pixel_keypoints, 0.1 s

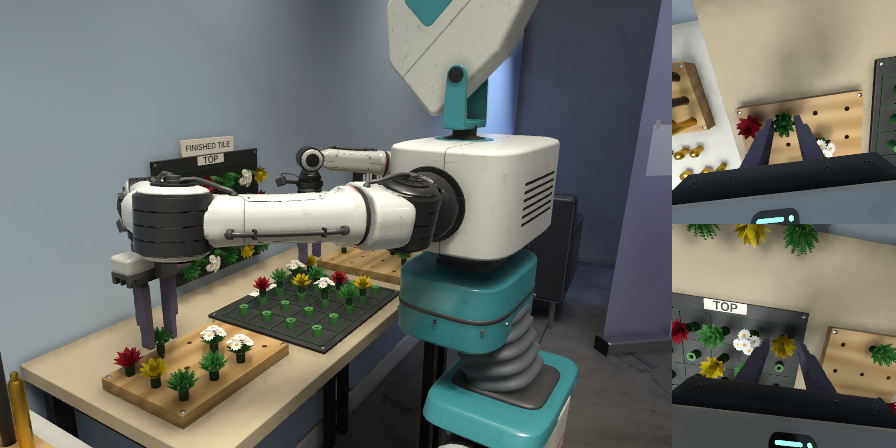R -70 84 1322, -1 97 26, 52 -21 83, 53. L -318 202 890, 0 97 25, 53 -21 82, 38. Base. Camera 489, 0 -97 -25

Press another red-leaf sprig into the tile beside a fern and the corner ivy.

R478468503470537502486528502 L318549494336636492312652496
